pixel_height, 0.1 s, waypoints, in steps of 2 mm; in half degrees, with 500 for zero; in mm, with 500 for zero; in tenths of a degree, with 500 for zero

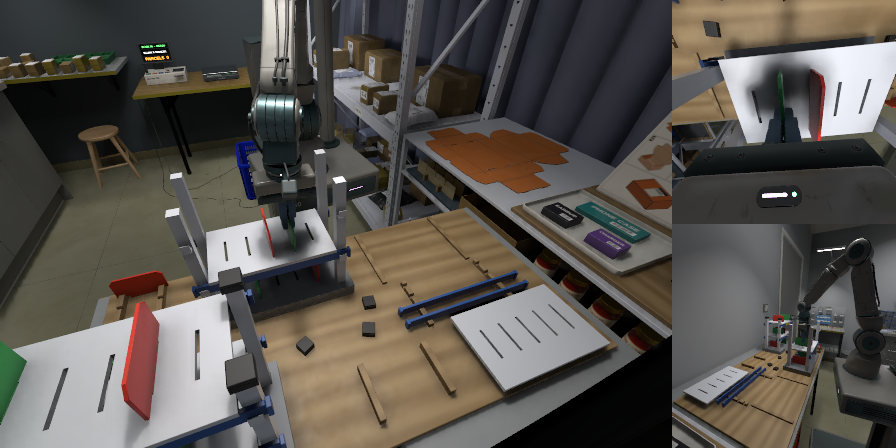R -107 404 506, -5 100 4, -94 -3 -34, 3. Base. Camera 1420, -1 63 78, 100 1 0

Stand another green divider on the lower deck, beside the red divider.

R286222506495500495497 B500500500
